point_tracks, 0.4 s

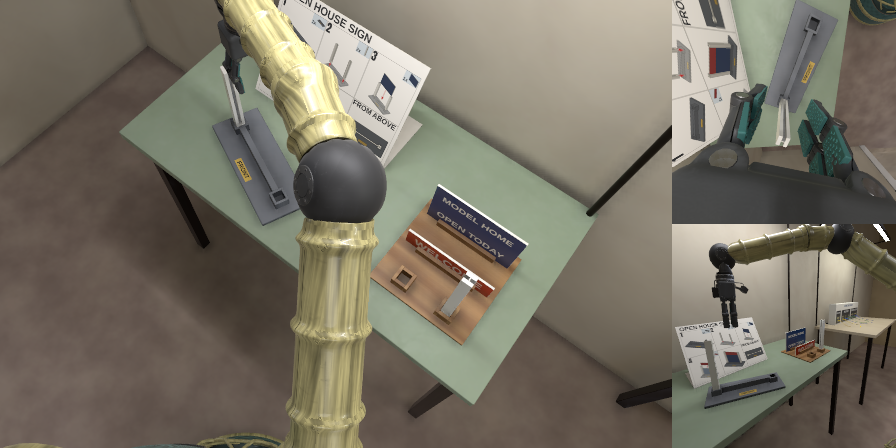R -179 -314 1178, -3 41 91, -86 46 -23, 53. Camera 1237, 2 -41 -91
0: (242.5, 32.2, 1.069)
1: (265.1, 66.4, 1.187)
2: (233.8, 80.2, 1.170)

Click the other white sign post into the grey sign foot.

0: (278.7, 61.7, 1.039)
1: (297.9, 93.4, 1.157)
2: (267.4, 109.6, 1.139)
